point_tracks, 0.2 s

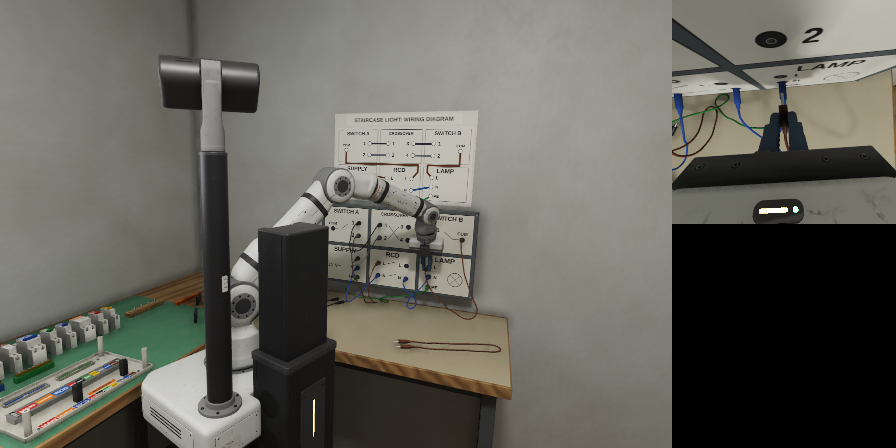R 325 154 1419, 12 86 49, 93 8 -37, 10. Base. Camera 556, 2 -99 -16
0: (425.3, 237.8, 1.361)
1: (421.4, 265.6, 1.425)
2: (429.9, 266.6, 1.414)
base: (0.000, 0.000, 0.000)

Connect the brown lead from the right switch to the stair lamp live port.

0: (425.6, 238.1, 1.366)
1: (423.1, 265.9, 1.429)
2: (428.9, 266.5, 1.422)
